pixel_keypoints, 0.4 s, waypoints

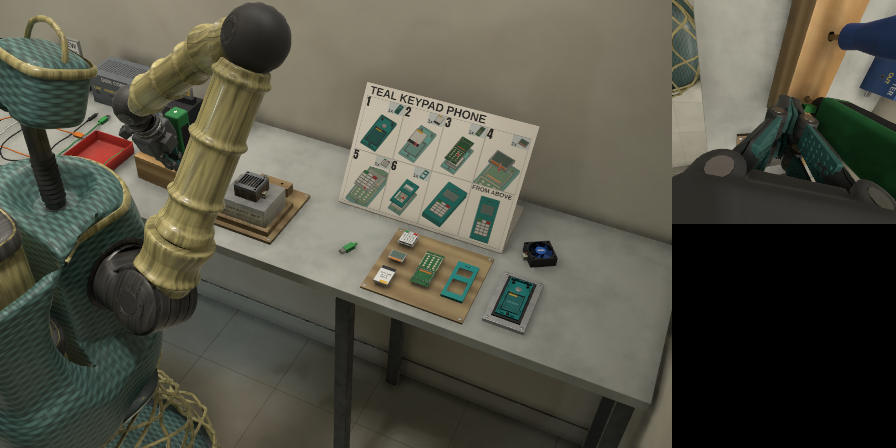R -388 -143 1810, 20 48 85, 48 -80 34, 0. Base. Camera 1192, 1 -76 -65

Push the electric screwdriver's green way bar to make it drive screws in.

R323360507341408507346399507 B500500500
